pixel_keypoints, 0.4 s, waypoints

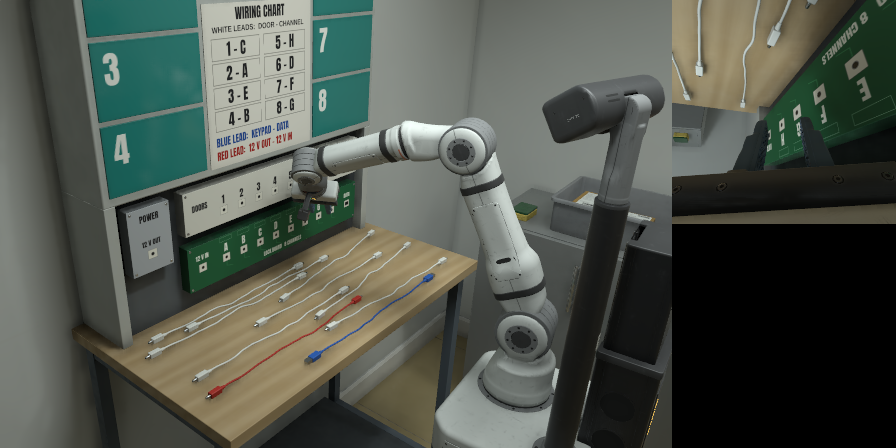R -40 -41 1598, 11 40 91, -98 -9 16, 33. Base. Camera 774, 2 -91 -41

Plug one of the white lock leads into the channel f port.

R477486520 B500500500
